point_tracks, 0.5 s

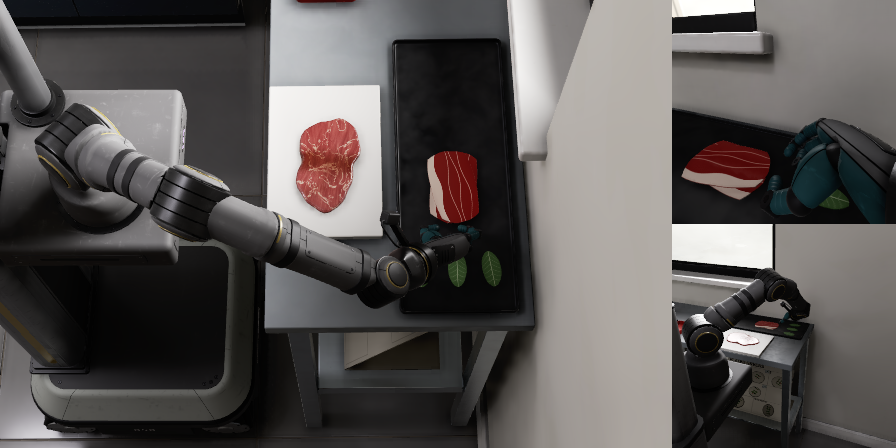R 179 5 1781, 3 -37 93, 100 2 -3, 17, tips 14 19 90, 14 60 91, 5 37 63. Base. Camera 1707, -2 -38 -93
0: (452.1, 256.2, 1.670)
1: (435.8, 225.7, 1.781)
2: (458.9, 226.2, 1.780)
3: (0.014, 0.019, 0.090)
4: (0.014, 0.060, 0.091)
5: (0.005, 0.037, 0.063)
base: (0.000, 0.000, 0.000)

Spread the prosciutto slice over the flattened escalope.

0: (481.8, 232.6, 1.709)
1: (448.4, 208.9, 1.818)
2: (470.4, 206.8, 1.824)
3: (0.014, 0.018, 0.090)
4: (0.014, 0.060, 0.092)
5: (0.005, 0.037, 0.062)
